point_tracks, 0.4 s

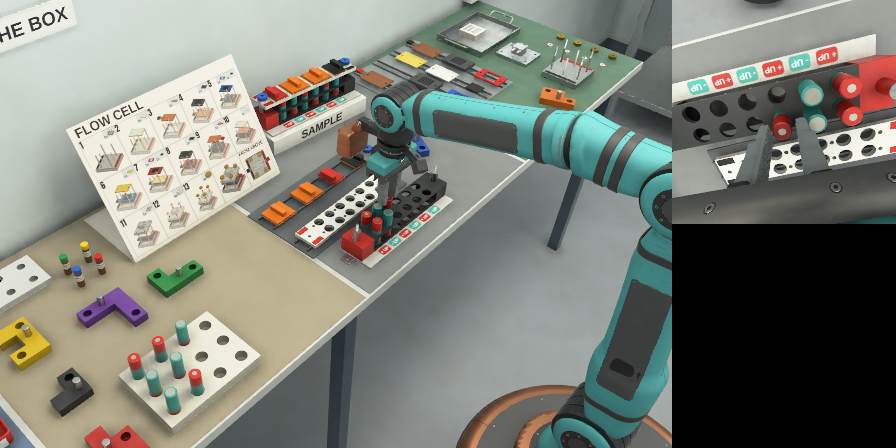R 112 -63 1465, -4 73 68, -67 49 -56, 27. Camera 1030, 3 -73 -68
0: (391.9, 149.5, 1.384)
1: (393.4, 189.2, 1.479)
2: (380.0, 199.2, 1.452)

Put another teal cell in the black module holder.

0: (370.4, 149.1, 1.300)
1: (373.4, 191.1, 1.395)
2: (358.8, 201.8, 1.369)
